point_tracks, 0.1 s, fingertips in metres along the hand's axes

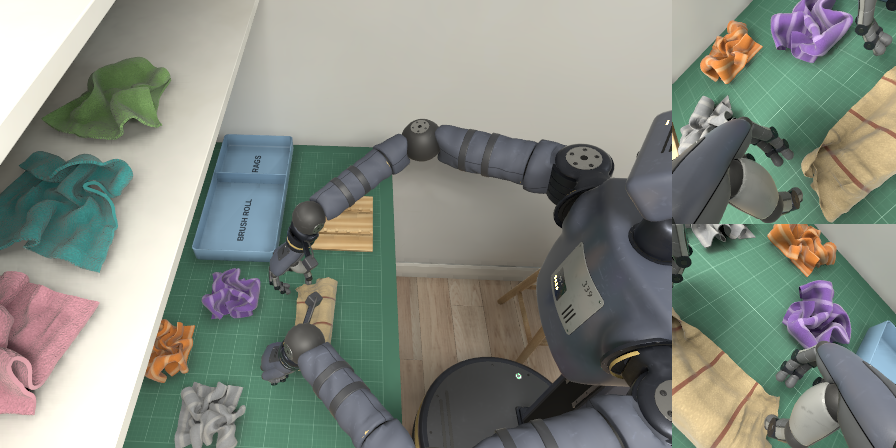R -97 149 1179, 30 61 73, -94 31 13, 41, tips 15 19 124, 24 75 125, 6 75 125, -10 40 66, -22 39 59. L -92 317 1045, 30 59 75, 93 1 -37, 33, tips 15 -23 124, 24 -71 126, 6 -71 125, -10 -40 66, -21 -39 59. Base. Camera 1840, 0 -63 -78
0: (277.2, 256.0, 1.091)
1: (307.4, 279.7, 1.175)
2: (284.6, 286.9, 1.183)
3 thumb: (0.015, 0.019, 0.124)
4 index: (0.024, 0.075, 0.125)
5 middle: (0.006, 0.075, 0.125)
6 ring: (-0.010, 0.040, 0.066)
7 little: (-0.022, 0.039, 0.059)
10: (271.5, 345.5, 0.955)
11: (304.1, 368.8, 1.035)
12: (282.3, 365.9, 1.055)
13 thumb: (0.015, -0.023, 0.124)
14 index: (0.024, -0.071, 0.126)
15 middle: (0.006, -0.071, 0.125)
16 ring: (-0.010, -0.040, 0.066)
17 little: (-0.021, -0.039, 0.059)
base: (0.000, 0.000, 0.000)

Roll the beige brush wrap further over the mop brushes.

0: (281.9, 256.5, 1.078)
1: (311.9, 280.9, 1.163)
2: (285.2, 288.2, 1.170)
3 thumb: (0.015, 0.013, 0.124)
4 index: (0.024, 0.080, 0.125)
5 middle: (0.006, 0.080, 0.125)
7 little: (-0.021, 0.039, 0.059)
10: (274.4, 345.5, 0.946)
11: (305.5, 370.3, 1.026)
12: (282.3, 366.1, 1.046)
13 thumb: (0.015, -0.022, 0.124)
15 middle: (0.006, -0.073, 0.125)
17 little: (-0.021, -0.039, 0.060)
